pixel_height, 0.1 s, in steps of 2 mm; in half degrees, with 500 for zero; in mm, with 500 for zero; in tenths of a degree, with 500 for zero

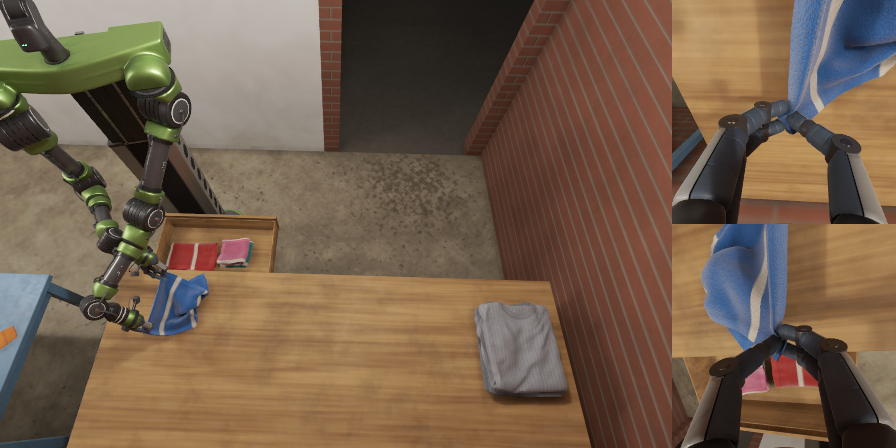R -711 1388 479, 15 96 -25, -98 18 6, 0, tips 0 -10 145, 12 3 147, -12 3 146. L -737 1404 271, -5 100 -6, 99 4 -12, 0, tips 0 11 144, 12 -4 146, -12 -5 145. Base. Camera 2293, 0 89 46, 100 0 0

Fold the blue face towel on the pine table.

R157271465t500526484i500479488m500480489 L139325457t500476487i500521489m500516491 B500500500
